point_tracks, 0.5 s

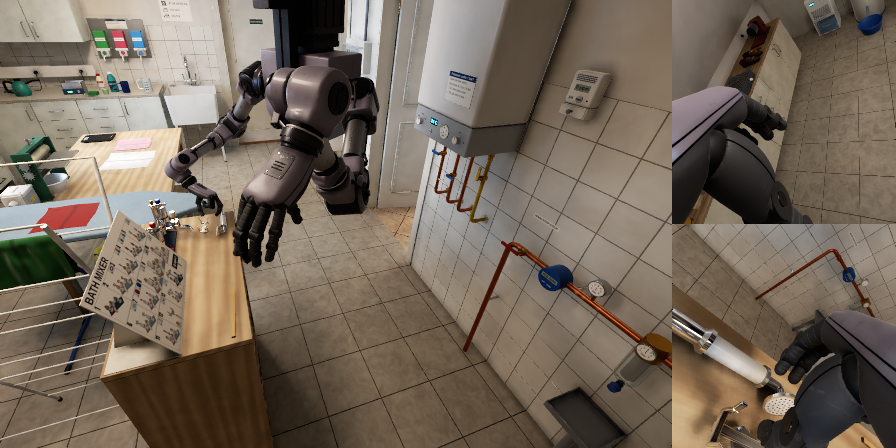R -545 -47 1370, 2 96 28, 99 -5 11, 45, tips 15 17 124, 23 77 125, 5 77 125, -11 40 66, -27 38 59. L -102 15 506, -3 83 56, 60 -44 67, 96, tips 15 12 123, 26 -105 124, 5 -106 125, -16 -106 122, -40 -102 103. Base. Camera 831, 3 -82 -57
0: (205.2, 184.5, 1.335)
1: (201.0, 212.4, 1.366)
2: (216.6, 211.7, 1.373)
3: (0.015, 0.017, 0.124)
4: (0.023, 0.077, 0.125)
5: (0.005, 0.077, 0.125)
6: (-0.011, 0.040, 0.066)
7: (-0.027, 0.038, 0.059)
10: (263.4, 162.4, 0.438)
11: (295.9, 217.1, 0.545)
12: (242.1, 250.6, 0.467)
13: (0.015, 0.012, 0.123)
14: (0.026, -0.105, 0.124)
15: (0.005, -0.106, 0.125)
16: (-0.016, -0.106, 0.122)
17: (-0.040, -0.102, 0.103)
base: (0.000, 0.000, 0.000)

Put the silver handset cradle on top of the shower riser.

0: (205.1, 184.4, 1.336)
1: (200.9, 212.3, 1.366)
2: (216.5, 211.6, 1.373)
3: (0.015, 0.016, 0.124)
10: (263.1, 162.5, 0.438)
11: (295.6, 217.1, 0.545)
12: (241.8, 250.6, 0.467)
base: (-0.004, -0.039, 0.112)
